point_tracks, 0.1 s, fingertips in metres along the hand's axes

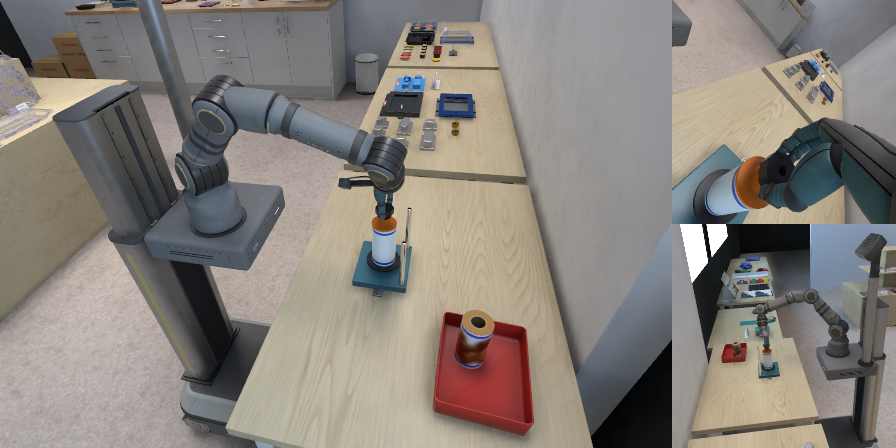R 107 -34 862, 6 78 63, 23 -62 75, 32, tips 13 17 104, 19 61 105, 3 61 105. Base. Camera 708, -6 -78 -63
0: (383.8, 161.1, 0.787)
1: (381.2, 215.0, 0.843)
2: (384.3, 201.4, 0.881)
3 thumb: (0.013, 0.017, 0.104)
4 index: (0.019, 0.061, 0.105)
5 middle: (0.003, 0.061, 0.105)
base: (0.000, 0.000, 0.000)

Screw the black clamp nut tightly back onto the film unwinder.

0: (384.1, 160.6, 0.787)
1: (377.6, 211.3, 0.852)
2: (388.3, 203.9, 0.872)
3 thumb: (0.016, 0.049, 0.092)
4 index: (0.017, 0.040, 0.098)
5 middle: (0.003, 0.049, 0.101)
